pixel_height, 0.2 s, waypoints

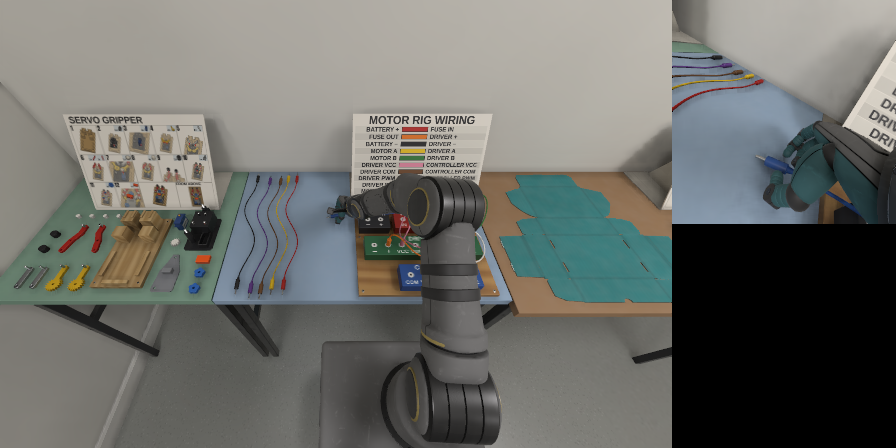R 1 694 577, -35 94 0, -1 0 100, 13, tips 15 22 90, 14 57 92, 5 37 63. Base. Head 0 52. Camera 702, 0 79 62, 100 0 0

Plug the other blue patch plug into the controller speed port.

R335217000500502500499t501500501i500501500m500500500 B500499500
